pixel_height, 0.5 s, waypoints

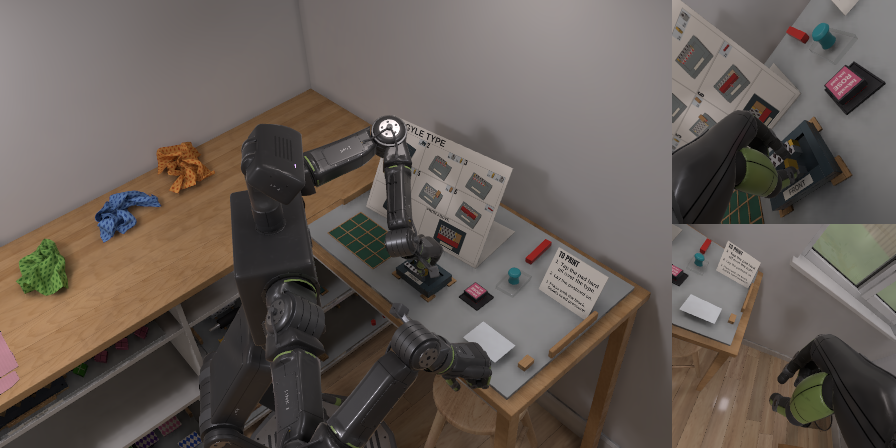R 123 1122 751, 0 100 -1, 92 1 40, 5, tips 15 32 124, 15 61 125, 6 43 74, -10 41 66, -21 39 59. L 96 1356 1267, -14 98 17, -78 -1 -63, 1, tips 15 -36 124, 16 -59 125, 7 -44 64, -10 -42 58, -22 -41 52. Base. Camera 1438, -7 67 73, 99 11 0

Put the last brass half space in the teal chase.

R462381315500500500501t500501500i500501500m501500499r500500499l500500500 L425271074500497499499t501492498i501507498m500500501r500500500l500500500 B500500500
